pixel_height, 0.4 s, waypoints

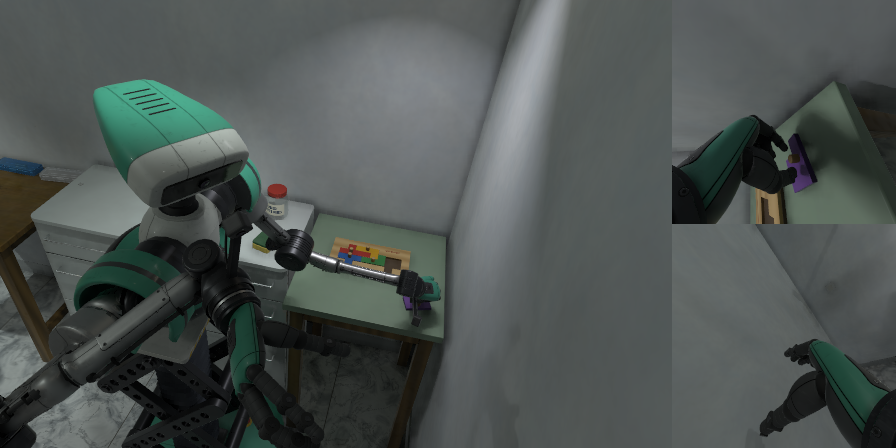R 27 446 291, 93 23 -28, -27 -8 -96, 96, tips 15 -12 123, 21 106 124, 4 106 125, -13 107 122, -28 104 102. L 356 1061 1022, -10 85 51, -98 0 -18, 15, tips 15 -26 124, 15 -69 126, 6 -43 74, -10 -40 66, -21 -39 59. Base. Camera 1097, 5 61 79, 100 -8 0

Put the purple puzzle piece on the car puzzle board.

R326387651 L419300031500500500500t500499500i500501500m500500500r500500500l500500500 B500500500
